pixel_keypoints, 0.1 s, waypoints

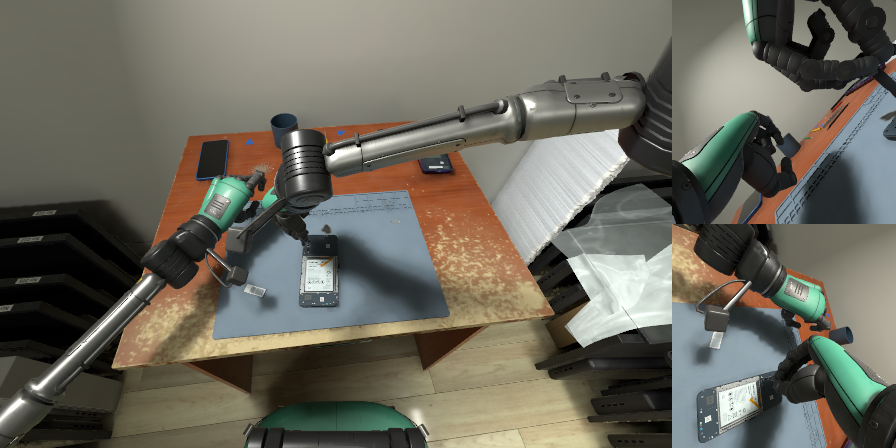R -67 16 503, 25 57 78, -72 -44 54, 0, tips 15 36 125, 21 47 122, 4 51 123, -9 33 67, -19 34 62. L -161 -62 594, 24 -21 95, -37 88 29, 11, tips 17 -29 106, 18 -65 108, 7 -44 74, -10 -40 66, -21 -39 60. Base. Head 0 44. Camera 1258, 0 -60 -80

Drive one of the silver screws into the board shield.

R433444504466517496458506504t500505499i500499499m500498500r500499501l501500500 L389466500422467502426443499t500501500i500500500m500500500r500500500l499500499 B501500500 E500500
